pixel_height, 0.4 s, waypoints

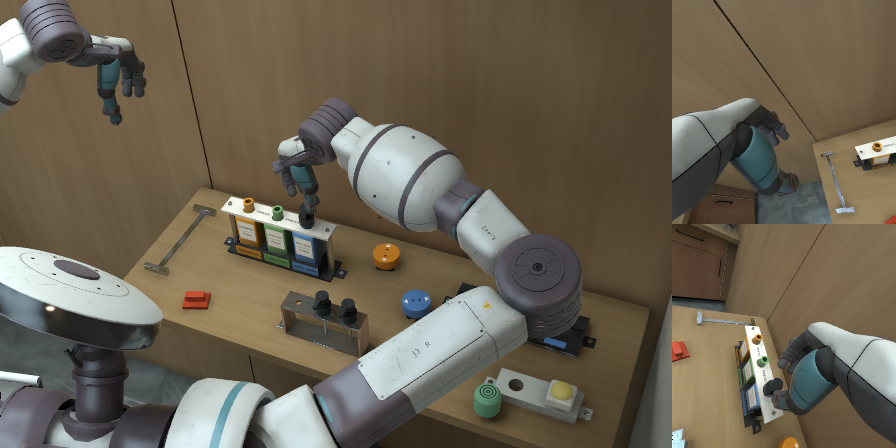R -138 1108 1262, 0 100 0, -43 1 90, 40, tips 21 28 153, 34 88 154, 9 89 155. L -456 925 1344, 0 100 0, -20 0 -98, 64, tips 21 -16 153, 34 -100 155, 9 -100 155. Camera 1301, -5 68 73, 100 7 0

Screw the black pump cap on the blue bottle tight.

R303201178500481501500t500500500m500499500 L123100375500500500501t500500500i500500500m500500500
